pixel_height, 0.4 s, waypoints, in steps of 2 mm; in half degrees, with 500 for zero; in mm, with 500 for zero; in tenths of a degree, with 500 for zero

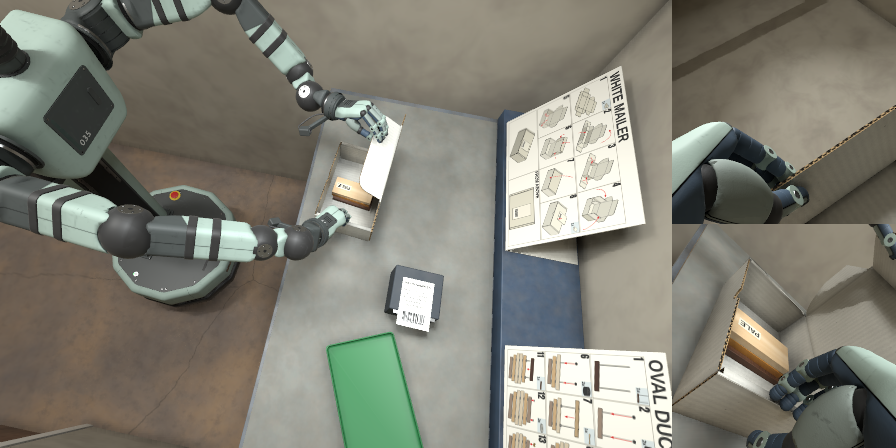R 32 850 348, 13 98 14, 65 -19 74, 29, tips 13 19 105, 17 59 106, 4 61 106, -11 60 102. L 131 689 496, 69 43 -59, -45 89 12, 0, tips 13 -35 103, 17 -45 105, 4 -46 105, -10 -45 104. Base. Camera 1744, 5 92 38, 100 -5 0

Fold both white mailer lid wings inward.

R331224445500500501501t500500500i500500500m500500500r500500500 L373142515499500498500t500499499i500498500m499500500r499500500 B500500500
